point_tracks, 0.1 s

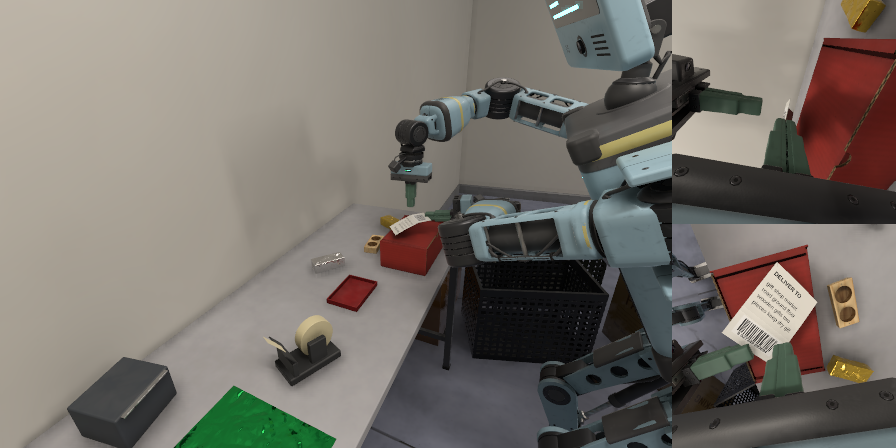R 227 -65 1047, 8 91 41, -86 -14 49, 0. L 281 -24 1036, -88 0 47, 18 93 33, 0. Base. Camera 565, -7 -91 -41
0: (410.2, 162.8, 0.998)
1: (413.0, 201.9, 1.042)
2: (406.6, 201.2, 1.052)
10: (471.1, 214.3, 0.980)
11: (428.8, 218.0, 1.039)
12: (428.2, 211.8, 1.033)
base: (0.000, 0.000, 0.000)

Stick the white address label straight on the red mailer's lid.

0: (410.1, 162.8, 0.998)
1: (413.0, 201.9, 1.042)
2: (406.5, 201.1, 1.052)
10: (471.0, 216.9, 0.968)
11: (429.4, 218.6, 1.038)
12: (428.8, 212.4, 1.031)
